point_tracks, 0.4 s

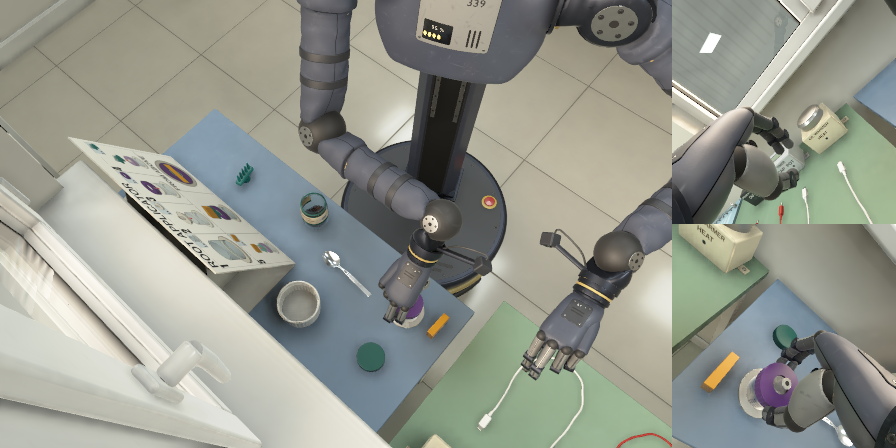R 141 158 1111, 6 42 91, -61 73 -30, 53, tips 16 9 124, 24 77 125, 7 77 125, -10 43 56, -22 42 51. L 340 233 944, -17 80 58, 65 -35 67, 26, tips 14 -26 124, 23 -67 125, 6 -67 125, -10 -40 66, -21 -39 60. Base. Camera 1144, -5 -41 -91
0: (409.9, 283.7, 1.002)
1: (416.5, 288.8, 1.122)
2: (395.3, 317.2, 1.100)
3: (0.016, 0.009, 0.124)
4: (0.024, 0.077, 0.125)
5: (0.007, 0.077, 0.125)
6: (-0.010, 0.043, 0.056)
7: (-0.022, 0.042, 0.051)
10: (565.3, 310.3, 0.875)
11: (542.2, 354.1, 0.959)
12: (531.0, 368.0, 0.928)
13: (0.014, -0.026, 0.124)
14: (0.023, -0.067, 0.125)
15: (0.006, -0.067, 0.125)
16: (-0.010, -0.040, 0.066)
17: (-0.021, -0.039, 0.060)
base: (0.000, 0.000, 0.000)

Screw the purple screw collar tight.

0: (410.5, 283.7, 1.002)
1: (418.2, 286.9, 1.123)
2: (394.2, 319.2, 1.098)
3: (0.014, 0.003, 0.124)
4: (0.025, 0.083, 0.125)
5: (0.007, 0.083, 0.125)
6: (-0.010, 0.042, 0.056)
7: (-0.022, 0.042, 0.052)
10: (565.5, 310.2, 0.874)
11: (542.3, 354.0, 0.959)
12: (531.1, 367.9, 0.928)
13: (0.015, -0.026, 0.124)
16: (-0.010, -0.040, 0.065)
